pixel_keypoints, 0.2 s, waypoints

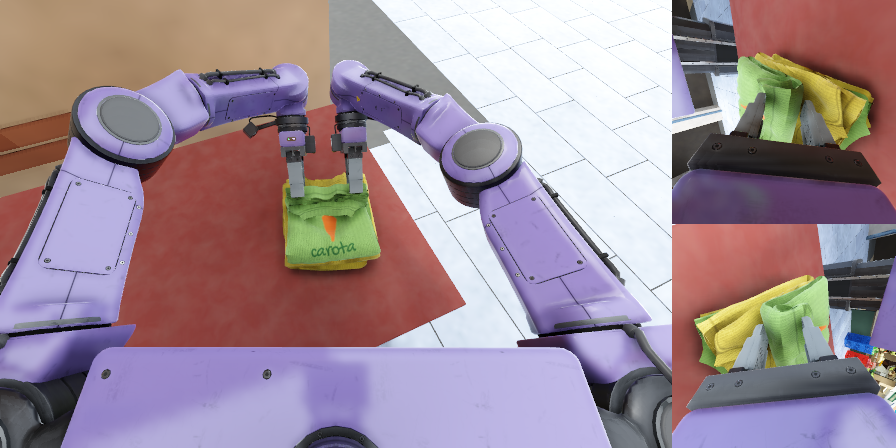R 42 -87 624, 6 97 25, 6 25 -97, 49. L -85 -78 620, 6 96 26, -6 -25 97, 50. Base. Head 0 62. Camera 617, 0 -47 -88

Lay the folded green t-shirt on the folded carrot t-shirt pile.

R516353462515430509520445466 L455359460463436506460452464 B500500500 E499500
